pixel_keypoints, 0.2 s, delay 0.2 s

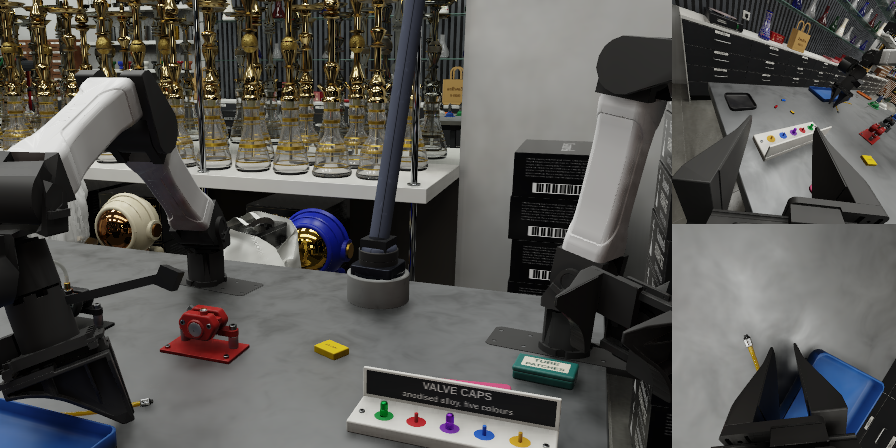R -219 192 682, 32 95 7, 30 -3 -95, 24. L 254 90 643, -84 25 -49, -54 -34 77, 75. Camera 363, 0 -97 -23

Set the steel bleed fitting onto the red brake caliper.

R256596521298743528302755532
